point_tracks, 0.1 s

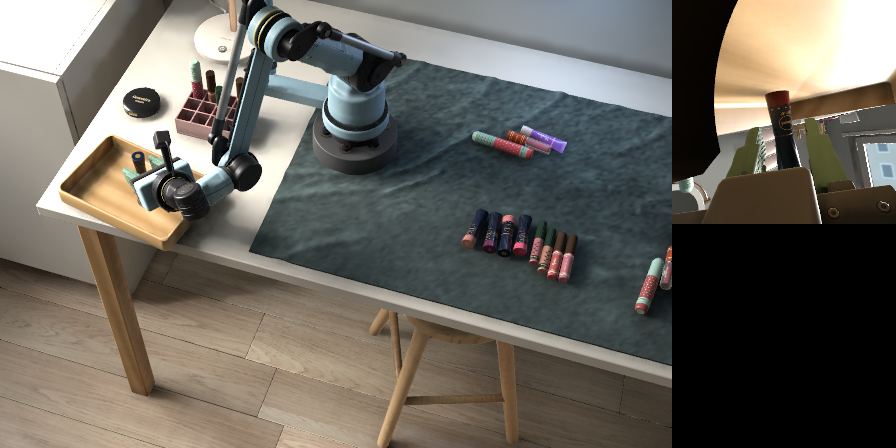R -344 -96 1691, -53 -28 80, -81 46 -38, 40. Camera 1327, 1 -62 -79
0: (167.8, 186.1, 1.595)
1: (156.2, 161.9, 1.702)
2: (126.3, 176.7, 1.680)

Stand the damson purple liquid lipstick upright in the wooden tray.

0: (168.4, 185.4, 1.589)
1: (156.8, 161.2, 1.697)
2: (126.8, 176.0, 1.674)
